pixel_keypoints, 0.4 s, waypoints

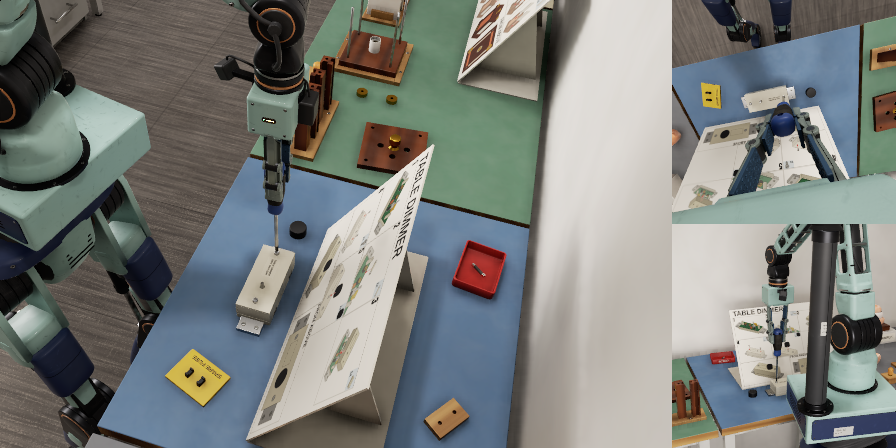R -87 -68 947, -8 65 76, 21 -73 65, 31. Base. Camera 1750, 7 -65 -76

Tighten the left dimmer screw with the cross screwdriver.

R443346506437442518447433494 B500500500
